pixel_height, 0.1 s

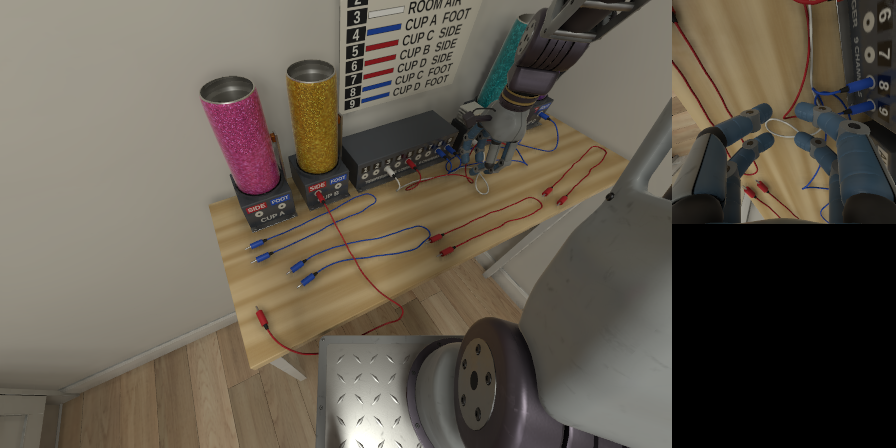R 337 409 465, 0 100 1, -17 -2 99, 22, tips 18 -19 147, 18 19 147, -18 19 147, -18 -19 147. Base. Head 0 55. Camera 493, 0 82 58, 100 0 0

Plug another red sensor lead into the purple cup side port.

R497162085500555500499i500500500m500500500r500500500 B500500500
